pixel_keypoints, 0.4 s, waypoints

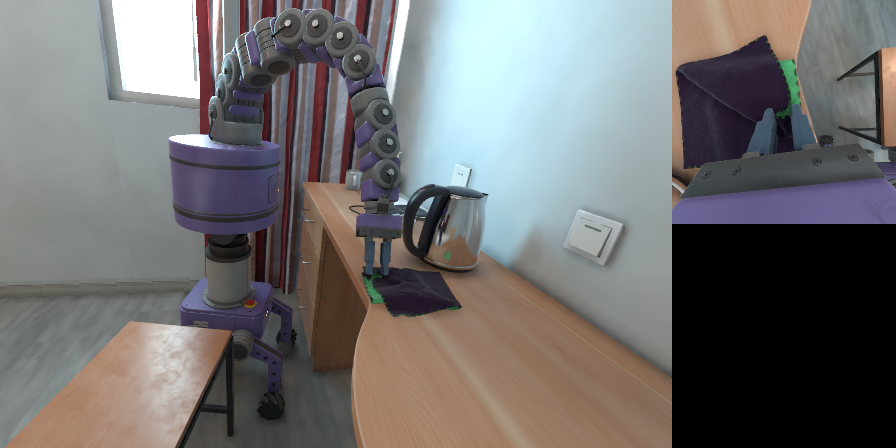R 92 103 685, -5 99 -13, -99 -7 -14, 24. Base. Camera 1118, 11 -93 -35

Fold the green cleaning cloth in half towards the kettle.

R548467446556550457537550454 B500500500
